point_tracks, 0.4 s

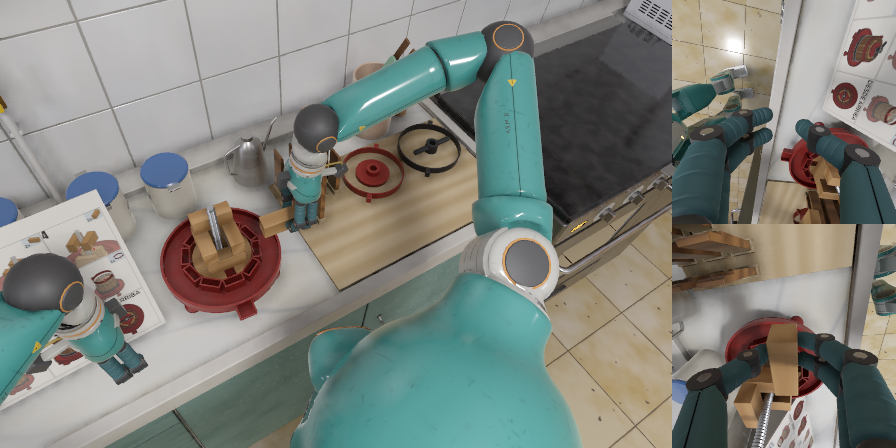R -84 -20 924, -24 53 81, 42 81 -41, 22, tips 0 -20 145, 12 19 146, -12 19 147. L -310 187 708, -2 52 86, -63 -67 39, 22, tips 0 20 145, 12 -19 147, -12 -19 146. Base. Camera 924, 6 -58 -81
0: (302.5, 173.7, 0.826)
1: (286.6, 203.6, 0.932)
2: (295.1, 221.4, 0.915)
3: (0.000, -0.020, 0.145)
4: (0.012, 0.019, 0.146)
5: (-0.012, 0.019, 0.147)
10: (88.4, 323.5, 0.605)
11: (115.6, 340.4, 0.716)
12: (129.0, 362.7, 0.699)
13: (0.000, 0.020, 0.145)
14: (0.012, -0.019, 0.147)
15: (-0.012, -0.019, 0.146)
base: (0.000, 0.000, 0.000)

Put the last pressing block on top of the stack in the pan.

0: (251.0, 182.1, 0.788)
1: (241.8, 215.8, 0.891)
2: (247.3, 227.9, 0.880)
3: (0.000, 0.004, 0.134)
4: (0.012, -0.001, 0.139)
5: (-0.012, -0.001, 0.139)
10: (88.4, 324.0, 0.606)
11: (115.6, 340.8, 0.717)
12: (129.1, 363.3, 0.700)
